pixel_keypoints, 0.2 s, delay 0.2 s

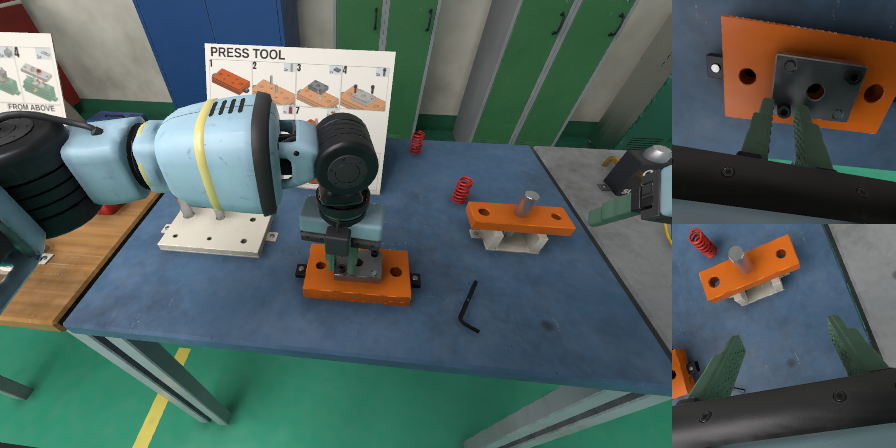R 368 -1 359, 13 21 97, 97 18 -17, 80. L 10 65 486, 1 69 72, 98 13 -13, 21. Base. Head 7 46. Camera 458, 0 -70 -72

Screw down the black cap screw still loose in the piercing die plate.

R893451501 L506478500514549523495568475 B500500500 E499500
